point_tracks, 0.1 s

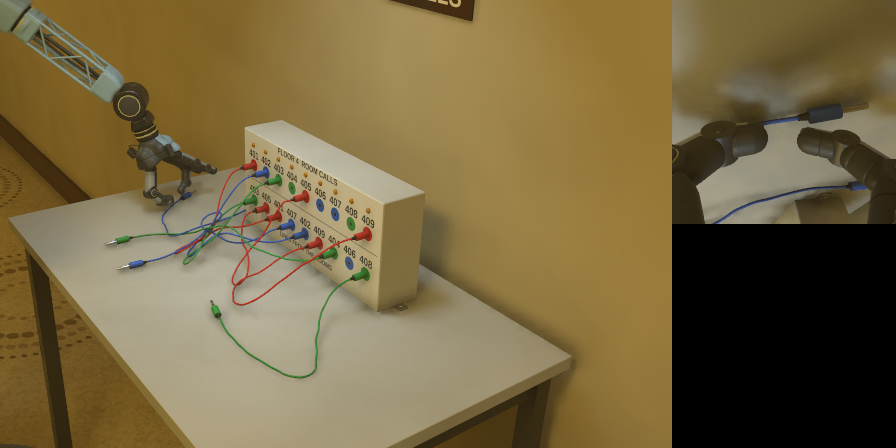R -421 -73 2132, 32 84 43, 54 -54 65, 23, tips 0 -26 160, 30 125 157, 0 21 160, -30 123 159. Base. Camera 888, 3 -90 -43
0: (156.8, 155.6, 2.081)
1: (170.3, 199.8, 2.118)
2: (181.2, 191.4, 2.146)
3: (0.000, -0.026, 0.160)
4: (0.030, 0.125, 0.157)
5: (0.000, 0.021, 0.160)
6: (-0.030, 0.123, 0.159)
base: (0.000, 0.000, 0.000)

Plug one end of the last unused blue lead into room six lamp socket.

0: (162.3, 146.5, 2.069)
1: (175.8, 191.0, 2.106)
2: (186.6, 183.0, 2.133)
3: (0.000, -0.024, 0.158)
6: (-0.030, 0.125, 0.156)
